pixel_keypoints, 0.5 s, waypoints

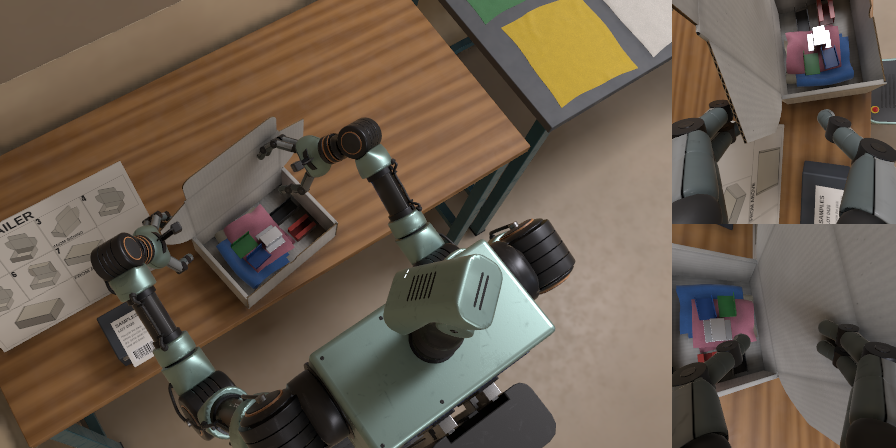R -132 -115 1600, -76 24 60, -44 -87 -22, 70, tips 0 -44 145, 12 43 147, -12 43 146. L -335 34 1542, 24 -11 96, 52 85 -4, 70, tips 0 44 146, 12 -43 147, -12 -42 147. Base. Camera 2476, 6 -37 -93

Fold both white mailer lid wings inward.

R480396500449449501429390500t500500500i500500500m500502501 L320536500357549500337499500t500500500i500502500m500500500 B500500500
